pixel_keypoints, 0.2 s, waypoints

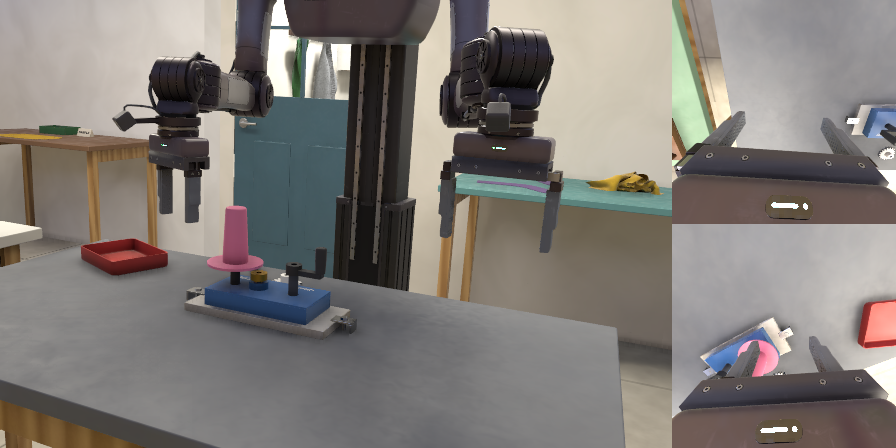R -256 -22 995, -5 98 21, -69 -19 70, 71. L 194 13 749, -5 98 21, -89 -14 43, 110. Base. Camera 362, 5 -98 -21

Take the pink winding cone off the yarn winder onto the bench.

R349380500359497499340484500 L667367500 B500500500
